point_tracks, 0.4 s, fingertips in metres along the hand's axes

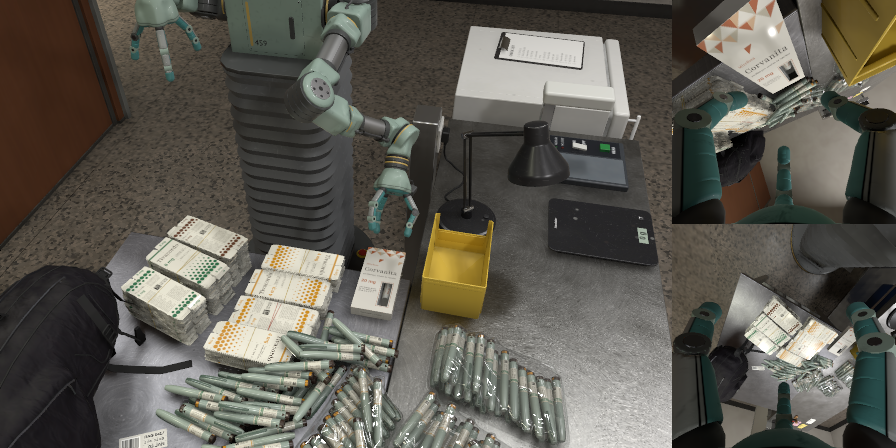R -385 -379 1395, 3 73 69, 97 15 -21, 142, tips 0 -82 147, 71 41 147, -71 41 147. L 125 10 1532, -17 98 -6, 97 15 -19, 92, tips 0 54 147, 47 -27 147, -47 -27 147. Camera 1995, -3 -73 -68
0: (154.0, 6.0, 1.313)
1: (134.4, 53.6, 1.412)
2: (199.0, 60.5, 1.379)
3 thumb: (0.000, -0.082, 0.147)
4 index: (0.071, 0.041, 0.147)
5 middle: (-0.071, 0.041, 0.147)
10: (392.5, 180.3, 1.540)
11: (407.0, 230.6, 1.521)
12: (362.9, 223.7, 1.542)
13 thumb: (0.000, 0.054, 0.147)
14 index: (0.047, -0.027, 0.147)
15 middle: (-0.047, -0.027, 0.147)

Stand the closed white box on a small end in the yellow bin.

0: (154.0, 5.9, 1.313)
1: (134.3, 53.5, 1.412)
2: (198.9, 60.4, 1.379)
10: (394.2, 178.0, 1.577)
11: (407.6, 227.6, 1.575)
12: (365.6, 219.6, 1.557)
14 index: (0.047, -0.027, 0.146)
